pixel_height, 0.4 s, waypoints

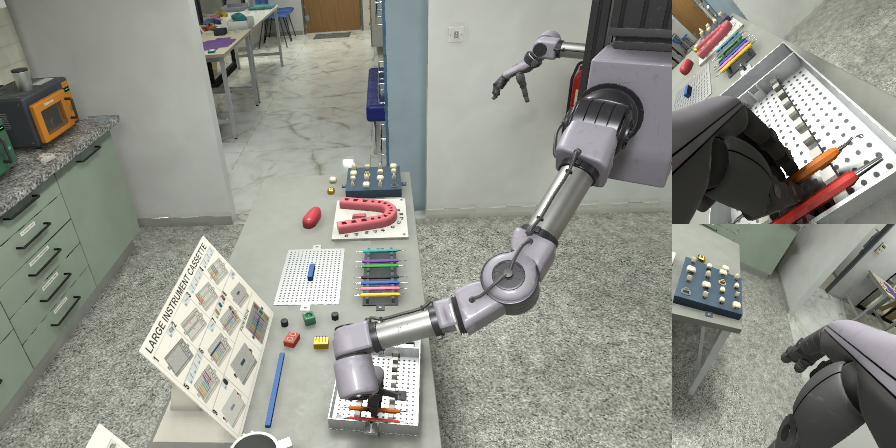R 594 614 1902, 0 100 0, -81 0 58, 96, tips 15 -12 123, 26 105 124, 5 106 125, -16 106 122, -40 102 103. L 14 917 788, 0 100 0, -17 0 -99, 6, tips 15 -36 125, 21 -57 126, 5 -57 125, -12 -43 56, -28 -40 51. Base. Camera 946, -4 50 87, 100 8 0

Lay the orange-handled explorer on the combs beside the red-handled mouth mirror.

Rt500500500 L374406030500500500503t500502500i500499500m500499500r500500500l500500500 B500500500
